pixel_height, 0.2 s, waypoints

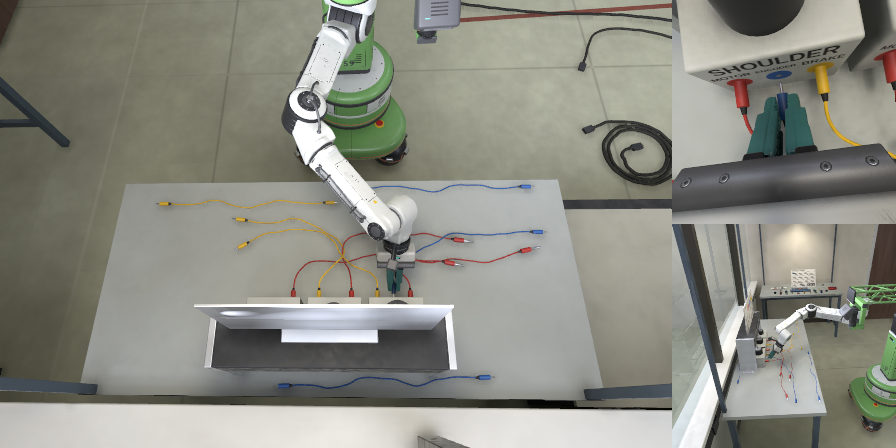R 109 1123 297, -1 82 -57, -100 0 1, 10. Base. Camera 1181, -4 92 39, 100 4 0

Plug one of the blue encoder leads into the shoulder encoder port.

R393285058500500500490 B500500500
